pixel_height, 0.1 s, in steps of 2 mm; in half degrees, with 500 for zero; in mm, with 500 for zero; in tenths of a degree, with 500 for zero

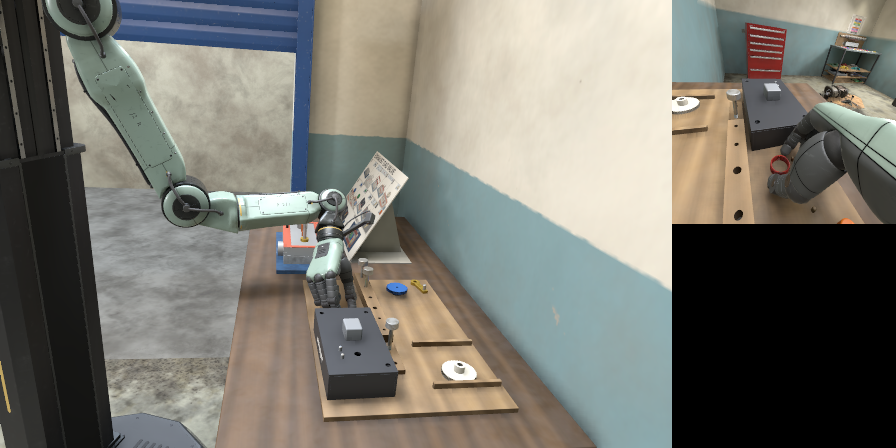R 56 513 909, 39 89 -25, -46 -5 -89, 20, tips 20 29 149, 20 84 150, 8 53 89, -13 48 80. Base. Camera 1343, 2 32 95, 100 -7 0

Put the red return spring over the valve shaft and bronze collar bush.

R345310414504500505501t498499500i500500500m500500500r500500500 B500500500
